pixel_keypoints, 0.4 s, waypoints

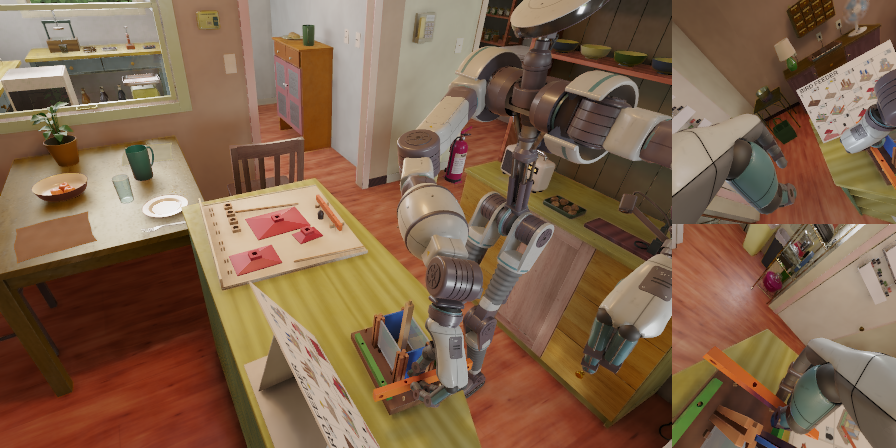R 180 341 811, -42 67 61, 25 73 -63, 8, tips 20 30 156, 29 58 148, 6 58 147. L 394 194 574, -3 83 56, 77 -34 54, 15, tips 21 -33 153, 23 -83 155, 8 -54 93. Base. Camera 822, 2 -83 -56

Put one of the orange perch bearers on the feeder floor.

R616709516581739511584753517t500511498i500492496m501496497 L799606500766684498758701502t500500500i500501500m500500500 B500500500
